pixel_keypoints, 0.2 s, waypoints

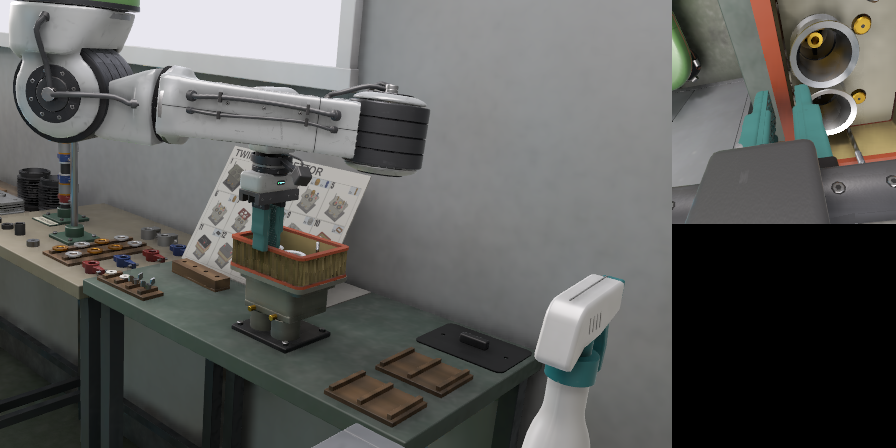R -119 30 1178, -8 97 24, 64 -13 75, 19. Base. Camera 1306, 8 -97 -24

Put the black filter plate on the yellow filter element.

R445393494425501481457492507 B500500500
